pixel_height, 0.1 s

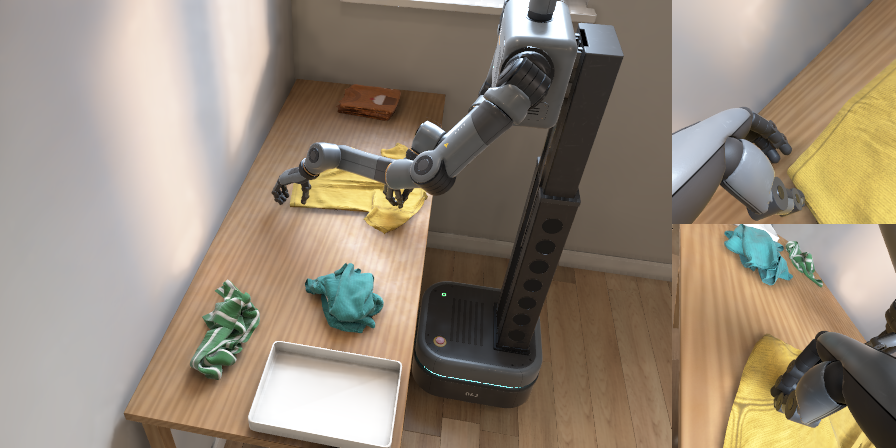R 205 1171 1422, 1 100 -1, -83 0 -56, 0, tips 15 41 122, 24 50 125, 6 52 125, -13 51 121. L -119 1172 1445, 0 100 0, 93 0 -36, 43, tips 16 -17 124, 26 -76 125, 6 -77 125, -15 -77 121. Base. Camera 1208, 1 66 75, 100 -1 0

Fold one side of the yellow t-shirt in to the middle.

R399203033t501502499i500501500m500500499r500500500 L293197031t500500500i500500500m500500500r500500500 B500500500
